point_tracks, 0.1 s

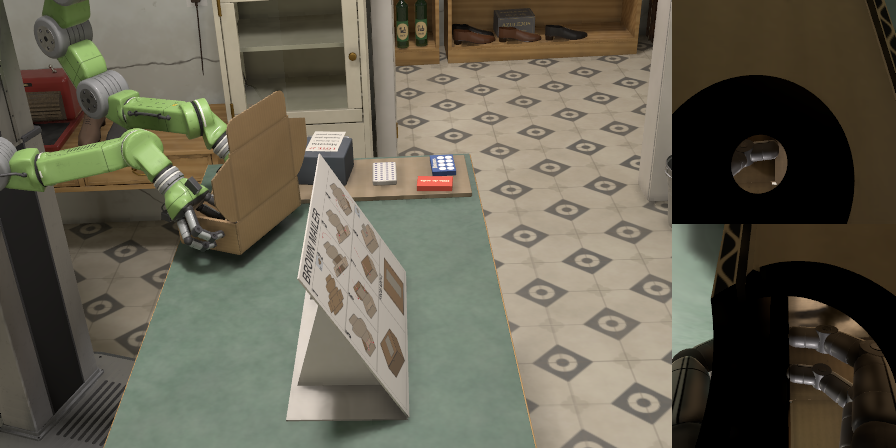R -226 34 1810, 68 74 -3, 51 -44 74, 5, tips 19 -11 130, 18 10 129, -18 10 129, -18 -11 129. L -119 -62 1983, 74 67 8, 36 -49 79, 6, tips 19 13 132, 18 -9 129, -18 -11 129, -18 11 130. Base. Camera 949, -6 -87 -49
0: (182.8, 195.9, 1.814)
1: (219.0, 242.5, 1.801)
2: (226.5, 236.9, 1.820)
3: (0.019, -0.011, 0.130)
4: (0.018, 0.010, 0.129)
5: (-0.018, 0.010, 0.129)
6: (-0.018, -0.011, 0.129)
10: (240.5, 158.1, 1.973)
11: (283.6, 192.0, 1.993)
12: (278.9, 197.4, 1.973)
13: (0.019, 0.013, 0.132)
14: (0.018, -0.009, 0.129)
15: (-0.018, -0.011, 0.129)
16: (-0.018, 0.011, 0.130)
base: (0.000, 0.000, 0.000)

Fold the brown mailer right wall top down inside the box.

0: (181.9, 196.8, 1.812)
1: (219.1, 242.8, 1.801)
2: (225.1, 238.3, 1.816)
3: (0.019, -0.006, 0.127)
4: (0.018, 0.003, 0.125)
5: (-0.018, 0.001, 0.125)
6: (-0.018, -0.006, 0.126)
10: (240.1, 158.4, 1.971)
11: (282.7, 192.9, 1.989)
12: (279.0, 197.1, 1.973)
13: (0.019, 0.006, 0.128)
14: (0.018, -0.003, 0.125)
15: (-0.018, -0.002, 0.124)
16: (-0.018, 0.008, 0.129)
base: (0.000, -0.001, 0.000)
